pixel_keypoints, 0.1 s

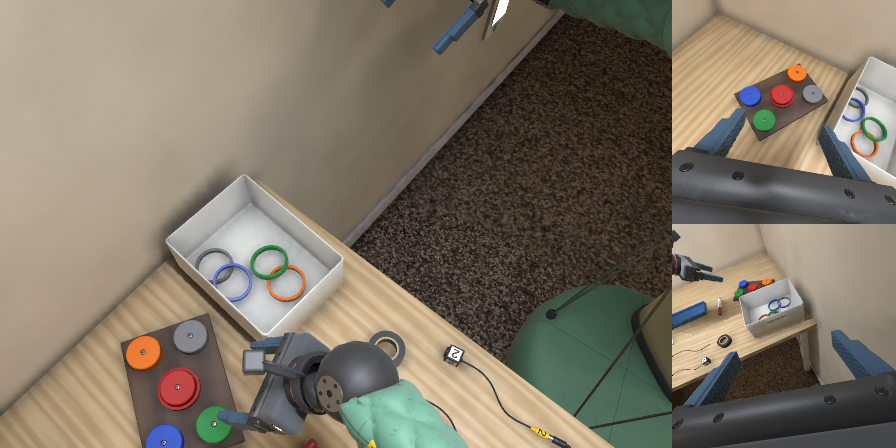R 117 -302 897, -66 70 28, -59 -71 39, 110. L -118 206 787, -68 18 71, 35 -78 52, 89. Camera 986, 0 -47 -88

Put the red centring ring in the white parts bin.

R635118500606235500550160500 L432725543394679532366782543
